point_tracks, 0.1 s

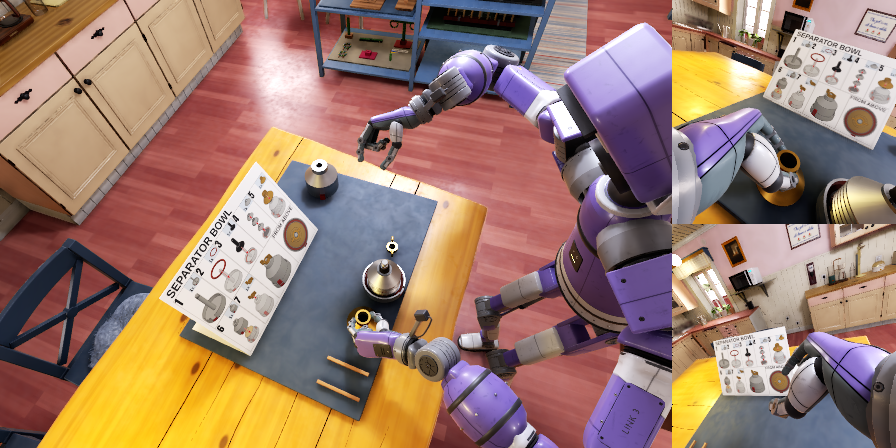R 84 -146 861, -33 93 17, -87 -37 32, 26, tips 15 18 124, 15 75 126, 7 44 74, -10 40 66. L 65 231 913, -16 -26 95, 95 -28 9, 19, tips 15 -22 124, 15 -68 125, 7 -44 72, -10 -41 64. Base. Camera 1874, -8 -54 -84
0: (390.3, 107.6, 0.841)
1: (380.9, 162.3, 0.854)
2: (362.9, 156.0, 0.868)
3: (0.015, 0.018, 0.124)
4: (0.015, 0.075, 0.126)
5: (0.007, 0.044, 0.074)
6: (-0.010, 0.040, 0.066)
10: (374.8, 346.5, 0.799)
11: (369.3, 315.7, 0.915)
12: (354.1, 320.7, 0.911)
13: (0.015, -0.022, 0.124)
14: (0.015, -0.068, 0.125)
15: (0.007, -0.044, 0.072)
16: (-0.010, -0.041, 0.064)
base: (0.000, 0.000, 0.000)

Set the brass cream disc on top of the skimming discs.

0: (390.4, 107.7, 0.841)
1: (381.0, 162.3, 0.854)
2: (362.9, 156.1, 0.869)
6: (-0.010, 0.040, 0.065)
10: (374.9, 346.2, 0.797)
11: (366.4, 316.4, 0.912)
12: (357.0, 319.5, 0.910)
13: (0.016, -0.037, 0.122)
14: (0.017, -0.053, 0.122)
15: (0.007, -0.044, 0.069)
16: (-0.010, -0.041, 0.061)
